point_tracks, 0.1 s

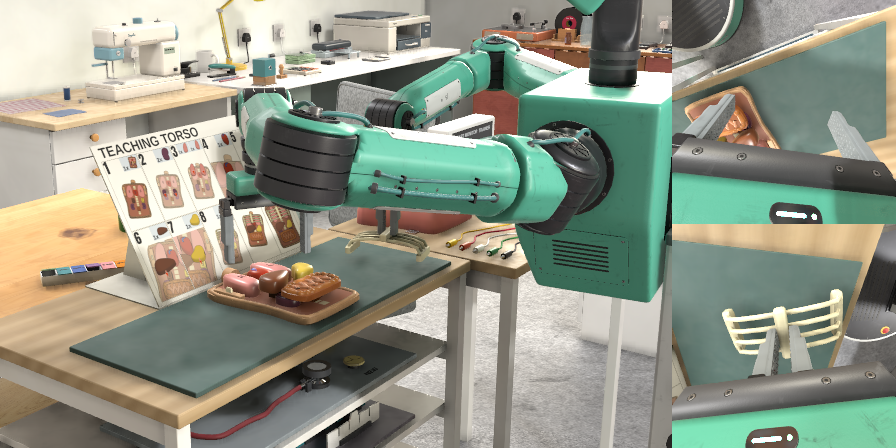R 98 7 1892, 0 96 29, 94 10 -34, 13. L -102 38 1507, 0 96 28, -92 12 -38, 110. Camera 1411, 0 -96 -29
0: (387.8, 164.9, 1.857)
1: (378.5, 225.8, 1.897)
2: (395.4, 227.6, 1.886)
10: (265.2, 170.7, 1.473)
11: (225.6, 253.7, 1.483)
12: (307.0, 242.9, 1.532)

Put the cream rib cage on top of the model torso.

0: (375.0, 149.9, 1.831)
1: (366.3, 212.4, 1.869)
2: (382.4, 213.3, 1.863)
10: (265.3, 170.6, 1.473)
11: (225.8, 253.7, 1.482)
12: (307.2, 242.9, 1.532)
